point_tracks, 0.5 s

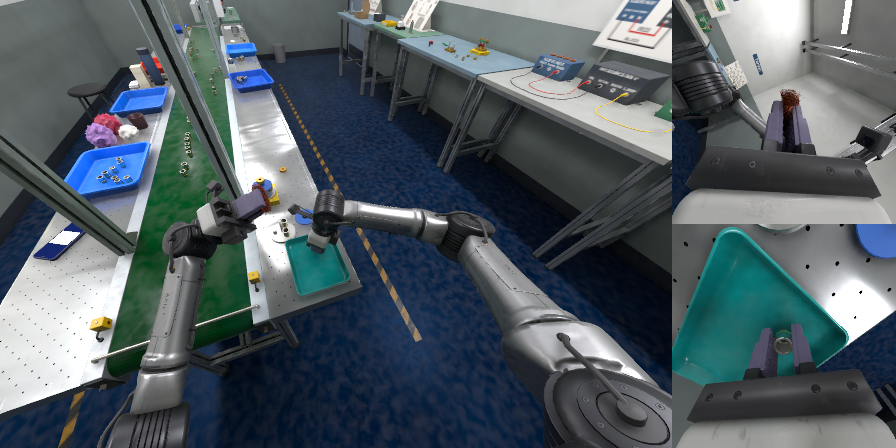R -51 65 680, -20 57 79, 34 -72 60, 21. L -149 -44 437, 87 -48 -15, -26 -17 -95, 8. Base. Head -38 50. Camera 591, 0 -64 -77
0: (324.3, 221.4, 0.584)
1: (315.4, 249.6, 0.668)
2: (320.6, 239.2, 0.692)
10: (210.5, 229.5, 0.455)
11: (254.1, 198.4, 0.424)
12: (262.5, 202.3, 0.450)
base: (0.000, 0.000, 0.000)
head: (-0.665, 0.874)

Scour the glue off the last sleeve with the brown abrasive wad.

0: (324.3, 221.5, 0.584)
1: (314.5, 251.7, 0.663)
2: (321.6, 237.5, 0.696)
10: (210.5, 229.6, 0.455)
11: (254.7, 198.8, 0.426)
12: (262.0, 202.1, 0.449)
head: (-0.664, 0.874)
